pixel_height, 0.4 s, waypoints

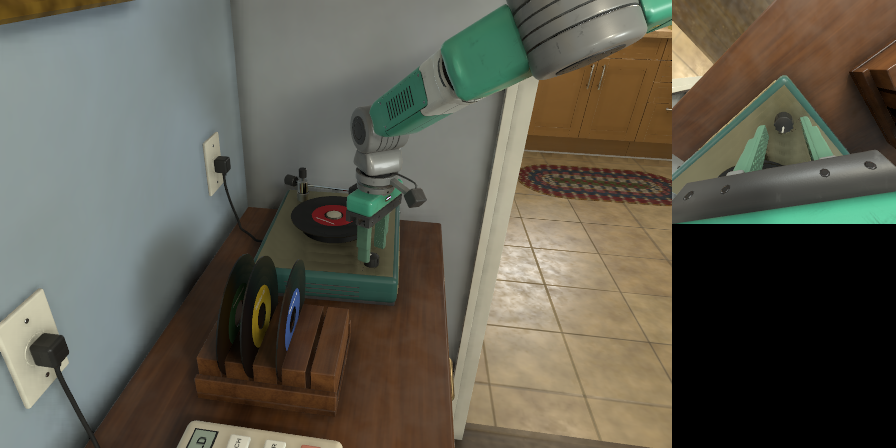R 70 470 742, 0 100 0, -56 0 -83, 46. Base. Camera 565, 1 49 87, 100 -1 0

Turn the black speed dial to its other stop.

R373217156499500499534 B500500500
